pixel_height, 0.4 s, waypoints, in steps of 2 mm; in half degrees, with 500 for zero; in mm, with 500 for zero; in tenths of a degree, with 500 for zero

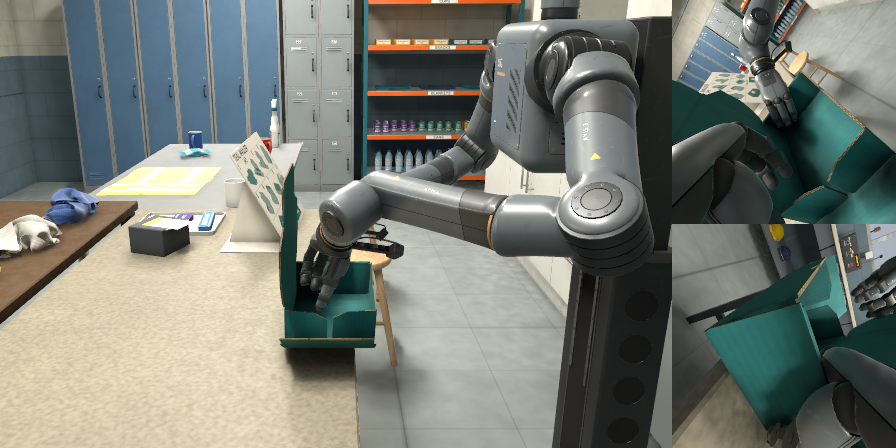R -39 523 1268, -54 84 1, -3 -1 -100, 4, tips 18 36 122, 24 56 123, 6 57 123, -14 58 120. L -27 422 992, -30 95 9, 3 10 -99, 49, tips 16 -13 124, 26 -79 125, 6 -78 124, -15 -77 121. Base. Camera 1325, 0 29 96, 100 0 0

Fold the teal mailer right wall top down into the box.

R319287398500500498497t503527487i499488495m500494498r500497499 L319283474509510472507t500502500i500496500m500495500r499494500 B500500500
